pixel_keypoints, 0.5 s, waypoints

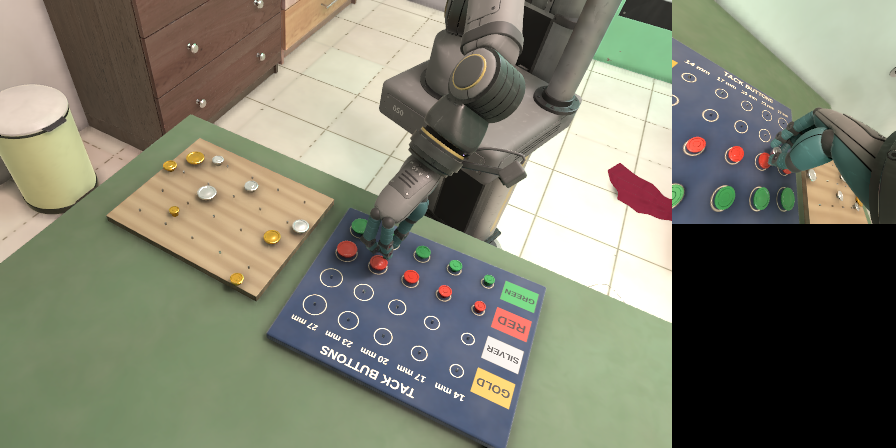R 66 26 631, -10 66 74, -79 39 -46, 7, tips 12 29 105, 21 47 106, 5 49 106. Base. Camera 553, 7 -65 -75

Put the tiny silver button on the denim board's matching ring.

R651513419623605431617623429t501507498i499495498m500498499 B500500500
